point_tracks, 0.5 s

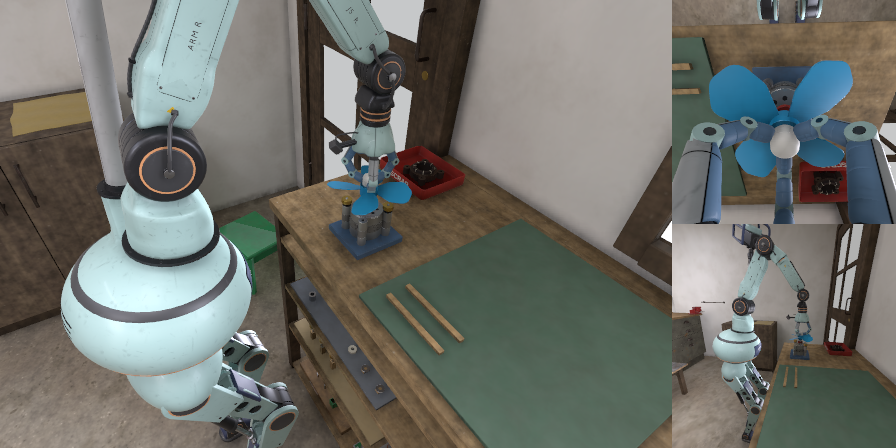R 74 -88 917, -2 77 63, 0 -63 77, 24, tips 0 -19 132, 19 9 131, -17 10 131. Base. Camera 666, 1 -77 -63
0: (372.8, 133.4, 0.841)
1: (369.4, 188.6, 0.900)
2: (368.2, 177.5, 0.934)
3: (0.000, -0.019, 0.132)
4: (0.019, 0.009, 0.131)
5: (-0.017, 0.010, 0.131)
base: (0.000, 0.000, 0.000)

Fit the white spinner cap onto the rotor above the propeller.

0: (372.7, 131.0, 0.838)
1: (369.1, 184.6, 0.903)
2: (368.3, 177.3, 0.925)
3: (0.000, -0.002, 0.119)
4: (-0.007, -0.004, 0.109)
5: (0.007, -0.004, 0.109)
